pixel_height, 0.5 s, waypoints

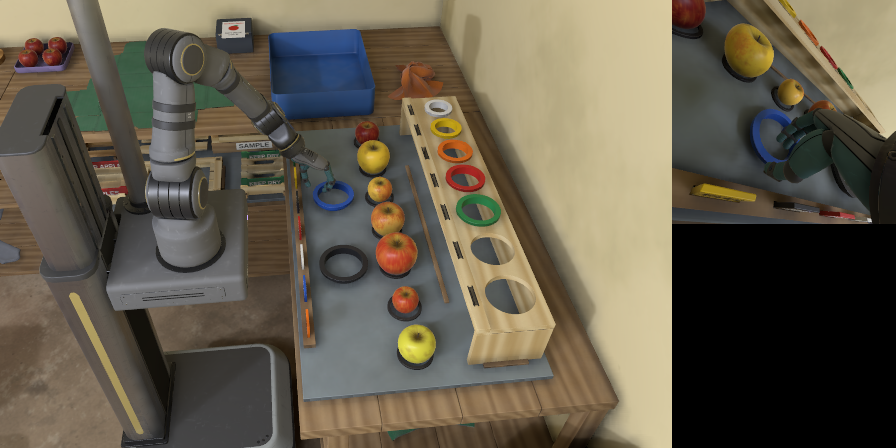R -48 976 1129, 1 100 0, 97 -1 -25, 31, tips 12 17 104, 18 61 106, 4 61 105. Base. Camera 1028, 0 70 71, 100 0 0

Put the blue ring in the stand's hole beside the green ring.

R315186045501500501501t500500500i500500500m500501500 B500500500
